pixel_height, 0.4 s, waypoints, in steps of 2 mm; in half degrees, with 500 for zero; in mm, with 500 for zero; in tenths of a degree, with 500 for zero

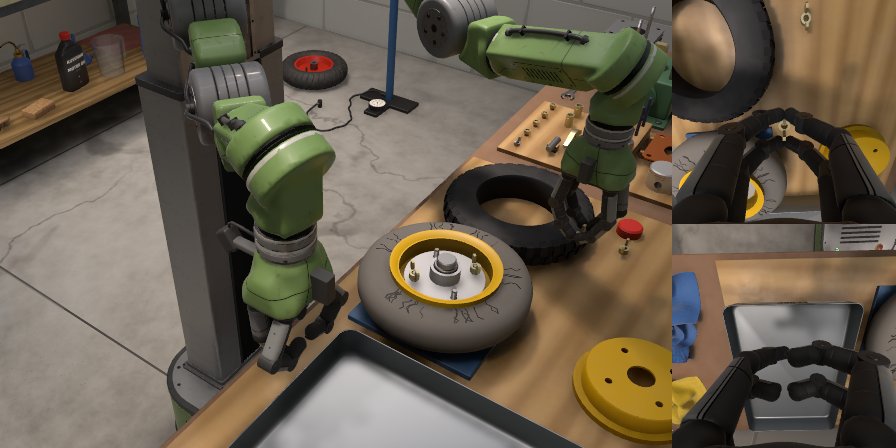R -46 588 534, 1 100 0, 58 0 82, 0, tips 0 0 147, 18 11 108, -18 11 108, -18 -11 108. L 356 638 818, 0 100 1, 74 1 -67, 0, tips 19 7 146, 18 -7 146, -18 -6 145, -18 8 146. Base. Camera 1566, 0 61 79, 100 0 0

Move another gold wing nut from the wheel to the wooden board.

R293350489t500500500i500500500m500500501r500500500 L622224451500487500500t500489495i500515493m500513494r500487494 B500500500
